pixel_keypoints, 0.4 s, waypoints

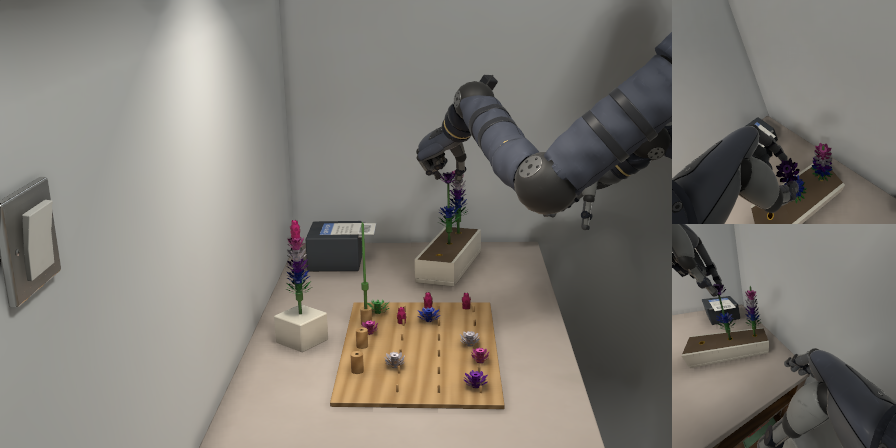R 466 -15 1786, -41 91 5, -49 -27 83, 96, tips 15 -12 123, 21 106 124, 4 106 125, -13 107 122, -28 104 102. L 225 -100 1769, 28 74 61, 83 13 -54, 19, tips 15 -24 124, 15 -69 125, 7 -45 62, -10 -43 56, -22 -42 51. Camera 652, -5 -95 -30

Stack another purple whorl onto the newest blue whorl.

R751407500747499500707477500t500500500i500500500 L598384508615454510605453505t502490498i501510498m500500500r500501500l501501500
